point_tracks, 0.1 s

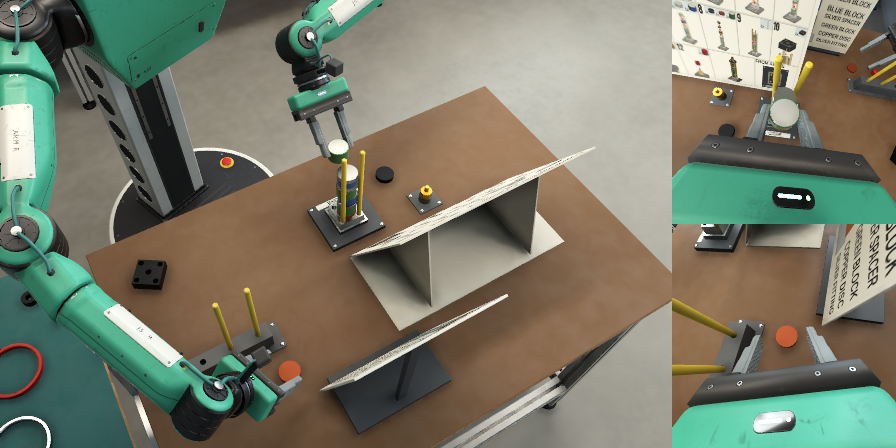R -101 259 1057, 46 -5 89, 76 54 -36, 64. L 2 -151 1164, 34 91 24, -87 40 -28, 41. Camera 1080, 0 -56 -83
0: (237.7, 389.1, 0.950)
1: (261.4, 354.0, 1.072)
2: (295.8, 383.9, 1.042)
10: (314.2, 86.7, 1.135)
11: (322.2, 151.5, 1.156)
12: (349.2, 140.1, 1.173)

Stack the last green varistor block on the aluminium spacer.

0: (237.5, 388.8, 0.950)
1: (261.2, 353.7, 1.072)
2: (295.6, 383.6, 1.042)
10: (314.4, 87.0, 1.134)
11: (326.6, 150.1, 1.157)
12: (345.5, 142.1, 1.169)
